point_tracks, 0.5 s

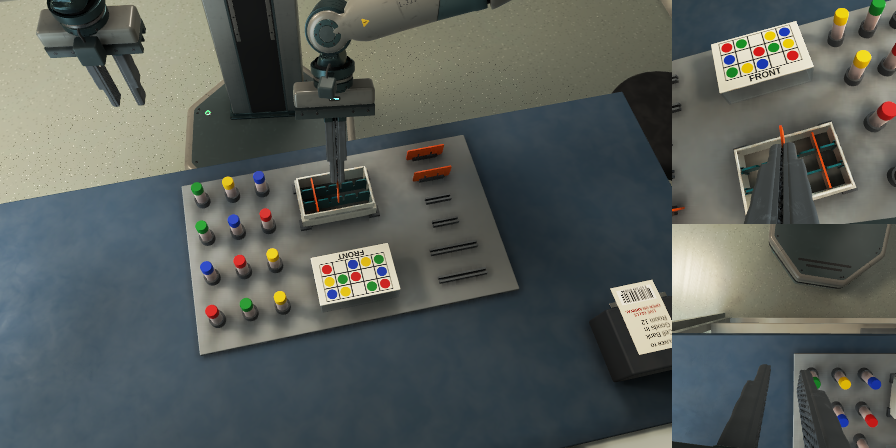R -334 -205 910, 0 42 91, 100 -6 2, 28. L 2 -89 1009, 4 82 58, -100 6 -2, 1. Base. Camera 1791, 0 -42 -91
0: (97.6, 41.5, 0.801)
1: (111.0, 95.5, 0.909)
2: (141.4, 93.9, 0.910)
10: (333.6, 110.0, 0.940)
11: (330.3, 173.3, 1.009)
12: (342.1, 172.6, 1.009)
base: (0.000, 0.000, 0.000)

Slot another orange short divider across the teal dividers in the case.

0: (97.4, 41.5, 0.801)
1: (110.9, 95.5, 0.909)
2: (141.3, 93.9, 0.910)
10: (318.4, 116.0, 0.954)
11: (321.2, 178.1, 1.023)
12: (332.0, 176.1, 1.024)
